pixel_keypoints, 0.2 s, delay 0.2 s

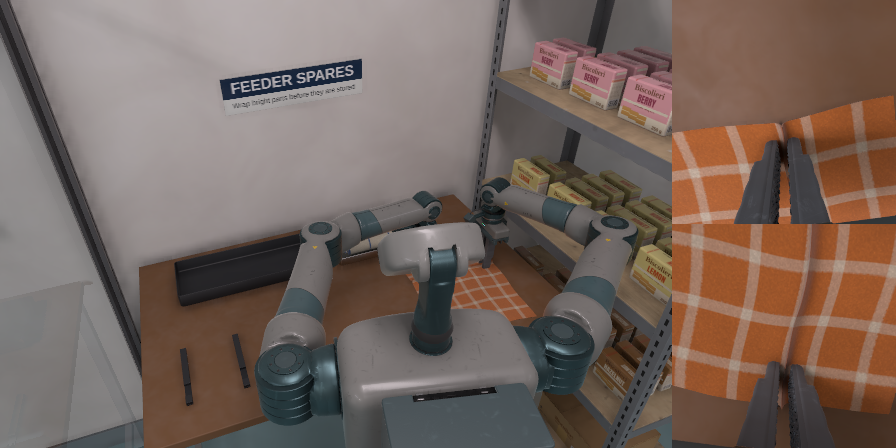R 469 121 1572, 4 82 57, -28 -54 80, 10. L 260 164 1526, 4 82 57, -27 -54 80, 9. Base. Camera 1024, -4 -82 -57

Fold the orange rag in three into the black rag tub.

R651511500648559503645553498 L585533501582576498584582503 B500500500
